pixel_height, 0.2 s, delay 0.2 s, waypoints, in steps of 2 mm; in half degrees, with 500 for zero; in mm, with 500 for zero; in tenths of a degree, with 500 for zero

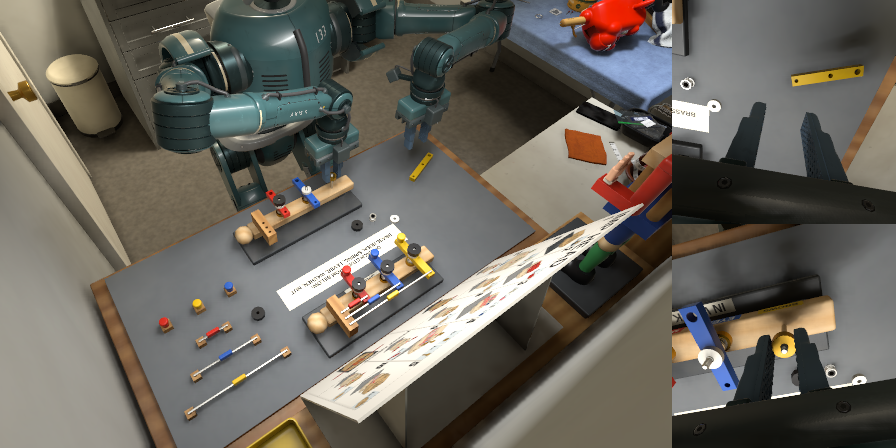R 6 735 685, 0 100 0, 82 0 57, 20. L 198 681 746, 1 100 -1, 82 -1 57, 34. Base. Camera 1699, 2 80 59, 100 -2 0

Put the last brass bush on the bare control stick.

R331180469500499500481 L415139509500499501500 B499500500
